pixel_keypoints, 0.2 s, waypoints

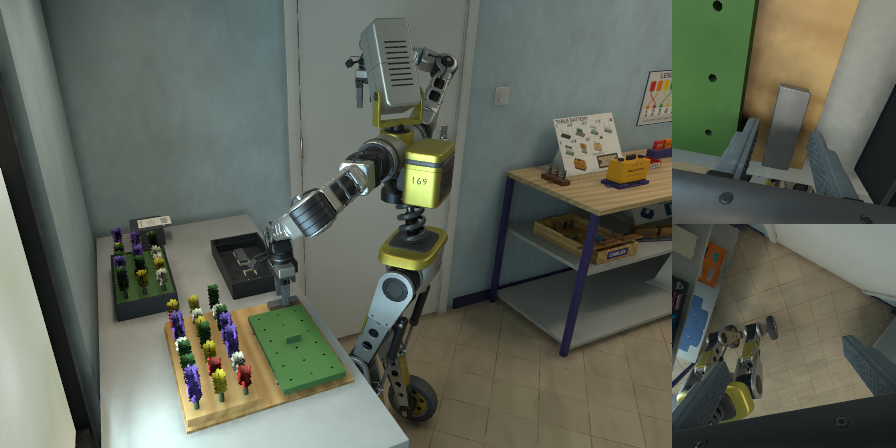R 115 -462 1902, 0 91 41, 45 -37 81, 110. L -155 210 1465, 0 91 41, -41 -38 83, 48. Base. Camera 839, 0 -91 -41

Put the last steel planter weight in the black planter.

L445558505 B500500500
